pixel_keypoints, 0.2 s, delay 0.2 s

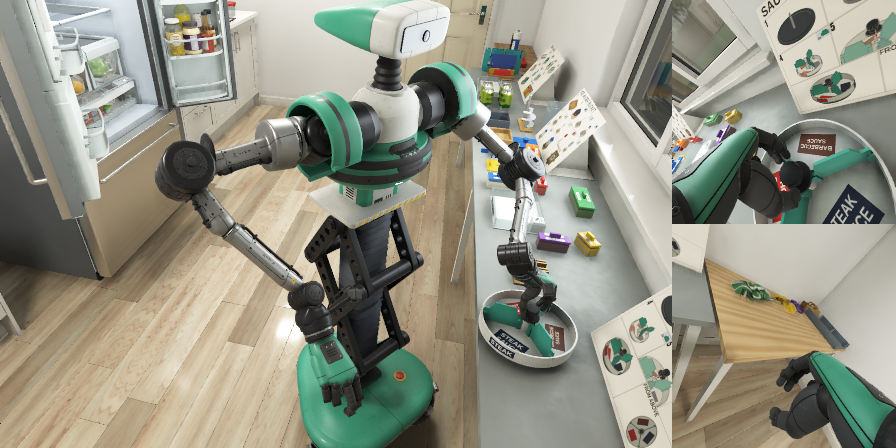R 18 350 904, 7 89 44, 49 36 -80, 29, tips 15 25 124, 23 69 125, 7 69 126, -10 40 66, -22 39 60. L 511 216 1174, -2 81 59, -94 18 -29, 42, tips 15 -18 124, 24 -75 125, 6 -75 125, -10 -41 66, -21 -39 60. Base. Camera 943, 2 -82 -58

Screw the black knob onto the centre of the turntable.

R504690500 L708572500686627502702619499t500495500i500508500m500506500l500500500 B500500500
